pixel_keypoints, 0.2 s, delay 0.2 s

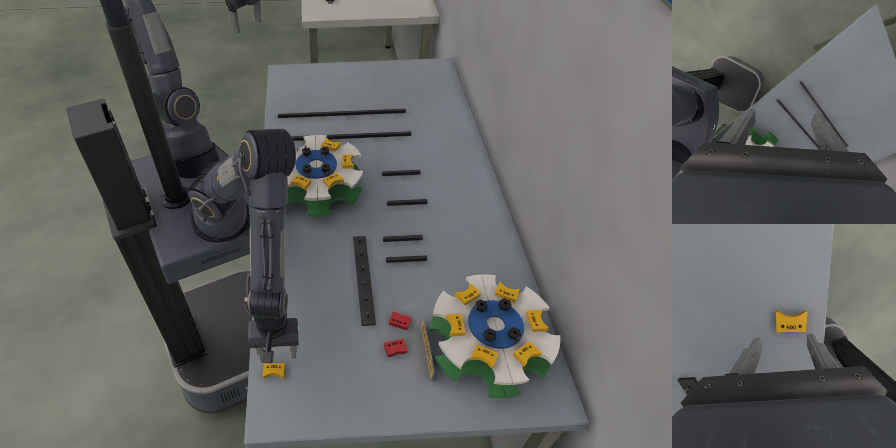R -141 314 1277, 1 68 74, -100 5 -4, 65. L -282 -638 1685, 1 67 74, 65 -56 50, 81. Base. Camera 2036, -1 -67 -74

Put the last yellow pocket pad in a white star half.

R430668503454706501419705505 L406147500423192500399210500 B500500500
